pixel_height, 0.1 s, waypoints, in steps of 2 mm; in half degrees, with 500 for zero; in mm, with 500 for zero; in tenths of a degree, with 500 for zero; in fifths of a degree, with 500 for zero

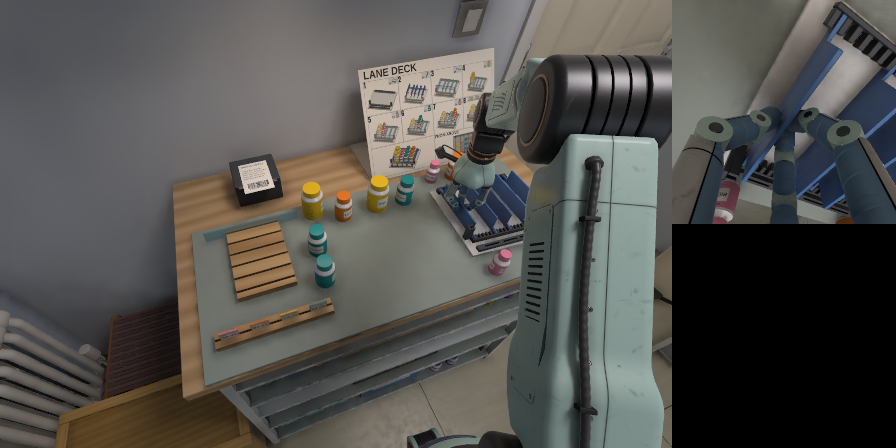R 314 602 576, 0 100 -1, 96 0 29, 1, tips 0 -11 146, 6 4 146, -6 4 146. Base. Head -19 50. Camera 1518, 0 76 65, 100 0 0

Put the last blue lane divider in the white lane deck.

R459205457501500501499t500511495i488493492m513492491 B500500500 E503500
